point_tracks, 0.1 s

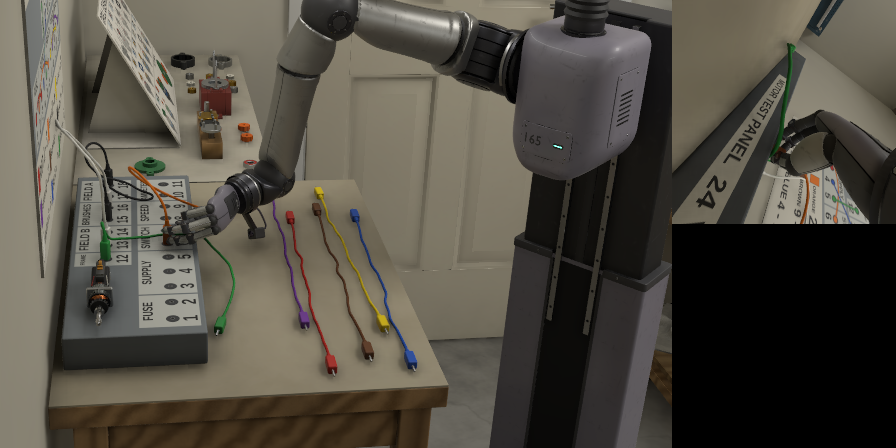R -251 14 1715, -95 29 -7, 15 28 -95, 6, tips 8 31 103, 21 49 105, 2 51 106, -8 36 47. Base. Camera 1700, 5 -90 -42
0: (246.5, 209.2, 1.723)
1: (171.1, 229.4, 1.727)
2: (171.3, 234.4, 1.702)
3: (0.008, 0.031, 0.103)
4: (0.021, 0.049, 0.105)
5: (0.002, 0.051, 0.106)
6: (-0.008, 0.036, 0.047)
base: (0.000, 0.000, 0.000)

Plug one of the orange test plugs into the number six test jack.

0: (246.9, 208.4, 1.724)
1: (171.7, 228.7, 1.729)
2: (171.9, 233.8, 1.704)
3: (0.009, 0.029, 0.104)
4: (0.021, 0.050, 0.105)
5: (0.005, 0.052, 0.106)
6: (-0.008, 0.036, 0.046)
